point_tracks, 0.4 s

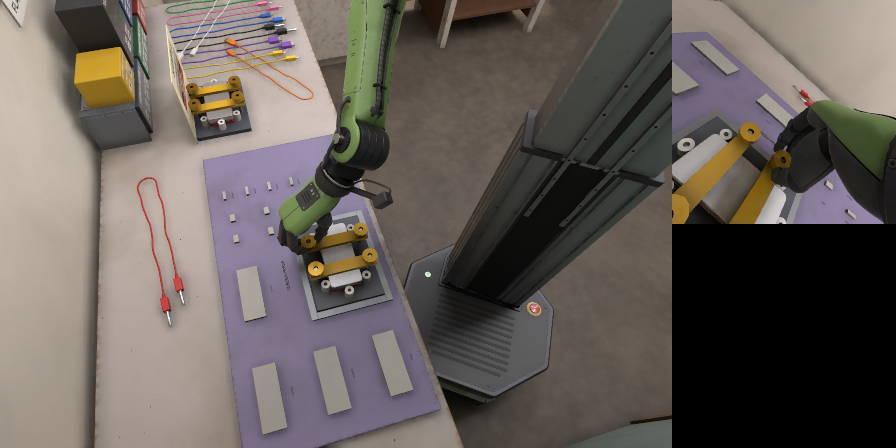R -50 32 745, 1 50 87, -90 37 -21, 18, tips 15 30 124, 25 63 125, 7 63 125, -10 40 61. Base. Camera 728, 1 -51 -86
0: (302.6, 205.0, 0.641)
1: (317.1, 236.3, 0.749)
2: (298.0, 244.3, 0.741)
3: (0.015, 0.030, 0.124)
4: (0.025, 0.063, 0.125)
5: (0.007, 0.063, 0.125)
6: (-0.010, 0.040, 0.061)
base: (0.000, 0.000, 0.000)

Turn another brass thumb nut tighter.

0: (301.7, 205.2, 0.640)
1: (313.7, 240.2, 0.744)
2: (301.6, 241.2, 0.744)
3: (0.020, 0.065, 0.108)
4: (0.021, 0.045, 0.118)
5: (0.005, 0.045, 0.117)
6: (-0.010, 0.042, 0.056)
